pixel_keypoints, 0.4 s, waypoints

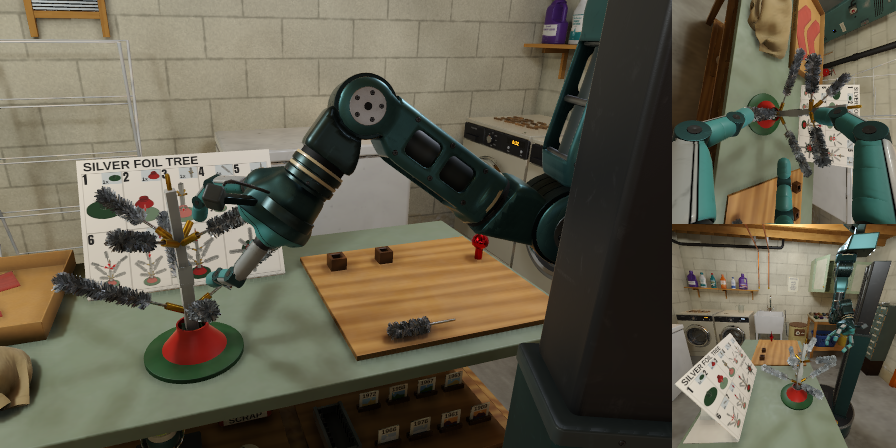R -138 26 601, -68 41 61, 10 -77 63, 81, tips 0 -48 152, 42 24 152, -42 25 152. Base. Camera 526, 1 -93 -37

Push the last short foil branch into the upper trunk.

R482508661448613686420516616t500500500i500500500m499501500 B500500500
